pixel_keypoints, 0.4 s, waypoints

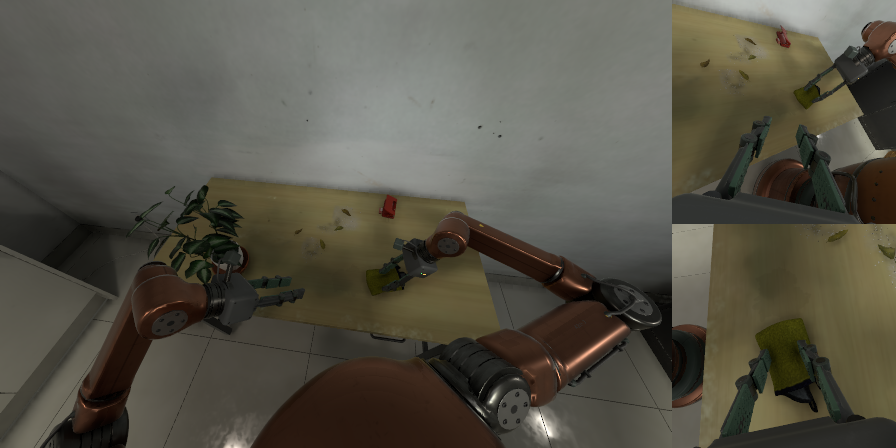R 169 181 747, -44 55 71, -4 -80 60, 50. L -119 164 578, 61 10 78, 70 38 -60, 46. Camera 742, 0 -60 -80

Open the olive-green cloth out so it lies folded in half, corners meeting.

R600544454573582464570555457 L454560556498571536484557534
